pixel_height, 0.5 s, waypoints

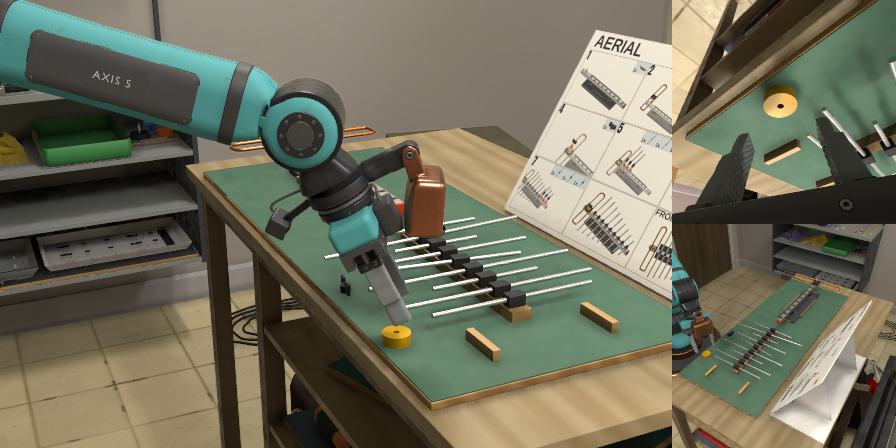R 58 436 932, 43 90 -2, 5 0 100, 57. Base. Camera 502, -1 35 94, 100 3 0

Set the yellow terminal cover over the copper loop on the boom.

R396299064 B500500500
